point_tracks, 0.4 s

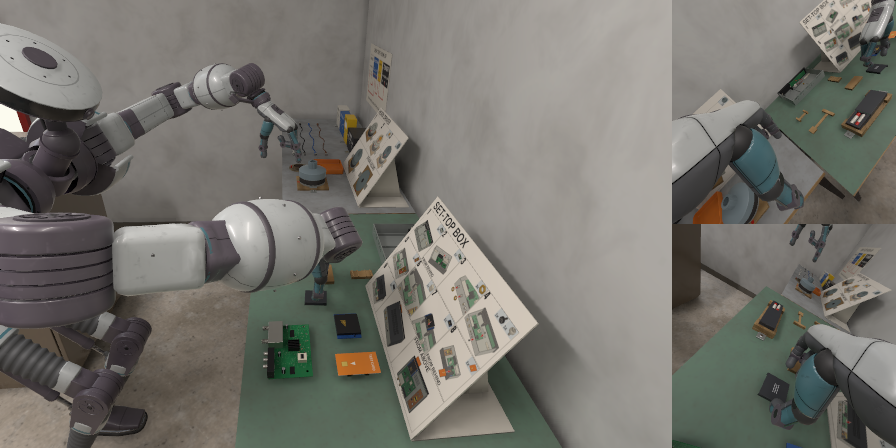R -47 148 967, -10 85 51, -3 -52 85, 38, tips 23 17 149, 23 95 142, 9 55 93. L -180 -226 1296, -5 87 49, -97 -16 19, 68, tips 21 2 153, 21 -118 154, 9 -54 92. Camera 655, 5 -87 -49
0: (319.6, 242.8, 0.905)
1: (315.8, 291.1, 0.943)
2: (316.0, 275.8, 0.992)
3: (0.023, 0.017, 0.149)
4: (0.023, 0.095, 0.142)
5: (0.009, 0.055, 0.093)
10: (279.5, 117.5, 1.237)
11: (267.7, 152.4, 1.305)
12: (292.9, 155.9, 1.288)
13: (0.021, 0.002, 0.153)
14: (0.021, -0.118, 0.154)
15: (0.009, -0.054, 0.092)

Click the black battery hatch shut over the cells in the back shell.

0: (319.3, 242.8, 0.906)
1: (315.5, 291.0, 0.943)
2: (315.8, 276.2, 0.991)
3: (0.023, 0.019, 0.140)
4: (0.023, 0.096, 0.142)
10: (279.4, 117.5, 1.237)
11: (267.6, 152.4, 1.305)
12: (292.8, 155.9, 1.288)
